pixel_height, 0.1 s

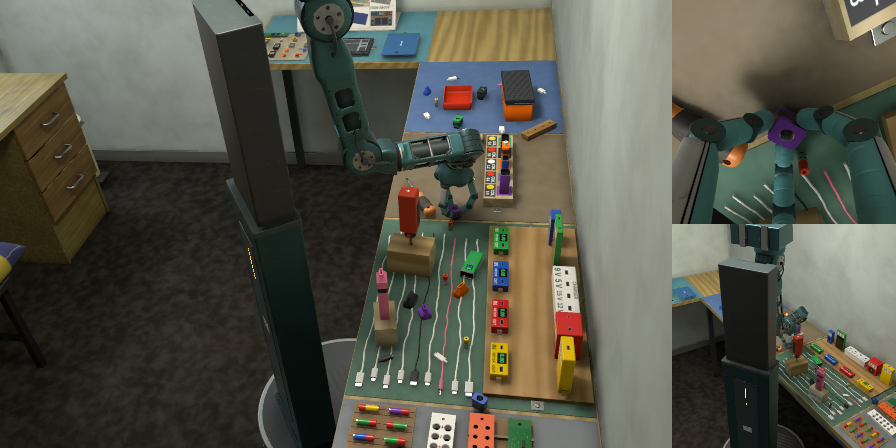R 198 1119 1480, 0 100 -1, 35 -1 -94, 27, tips 0 -20 153, 20 11 153, -20 11 153. Base. Camera 1148, -6 61 79, 99 10 0

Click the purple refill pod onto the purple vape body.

R453207028500500500484t500503498i497498498m504498498 B500500500
